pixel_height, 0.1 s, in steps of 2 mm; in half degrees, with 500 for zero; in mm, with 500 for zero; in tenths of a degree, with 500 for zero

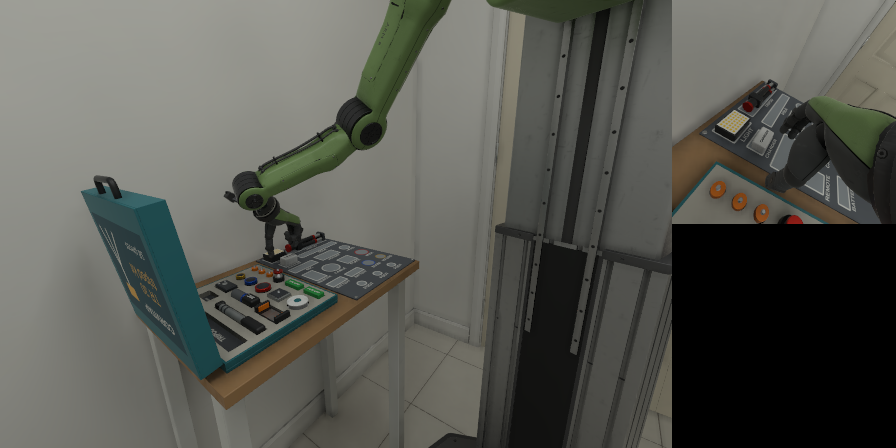R -163 280 787, -10 98 18, 61 -8 79, 65, tips 15 7 124, 24 87 126, 6 86 125, -10 40 66. Base. Camera 1159, -2 27 96, 100 6 0

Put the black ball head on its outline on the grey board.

R278253439491494492479t500512500i500489500m500488500r500500500 B500500500
